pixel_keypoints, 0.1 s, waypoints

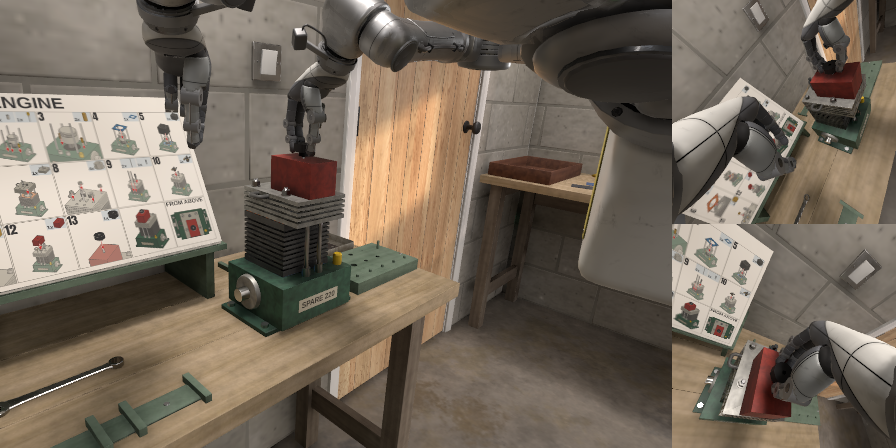R -56 -139 776, -7 96 28, -51 -28 81, 28, tips 15 28 134, 26 72 136, 7 73 135, -11 45 61. L -192 -121 599, -5 95 30, 20 30 -93, 11, tips 15 -31 134, 17 -70 136, 7 -47 80, -11 -44 71. Base. Camera 422, 6 -95 -29

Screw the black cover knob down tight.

R471275499472383508464379494t500501500i500499500m500499500r500499501 L357224500359367504362364497t499500500i500500500m500500500r500500500 B500500501
